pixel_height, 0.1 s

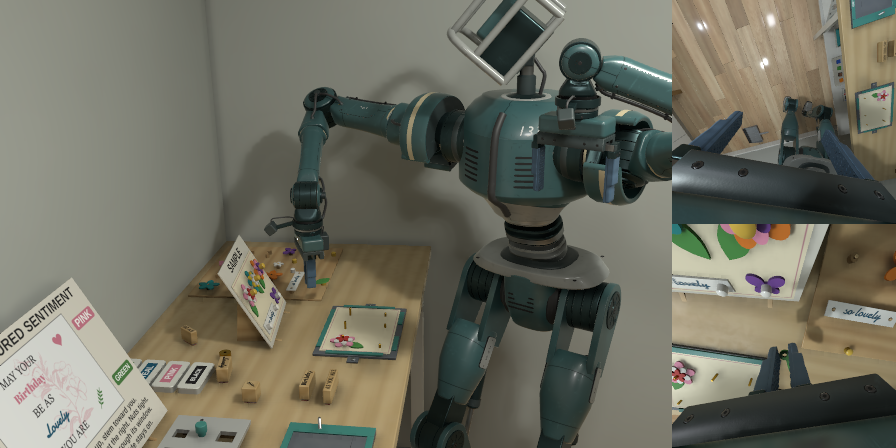R -89 721 1695, -1 100 2, -23 -2 97, 14. L 373 382 1243, 0 100 0, -76 0 65, 110. Base. Camera 790, -1 33 95, 100 4 0

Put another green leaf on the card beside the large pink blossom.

R320288068500512499497 L571187408 B500500500
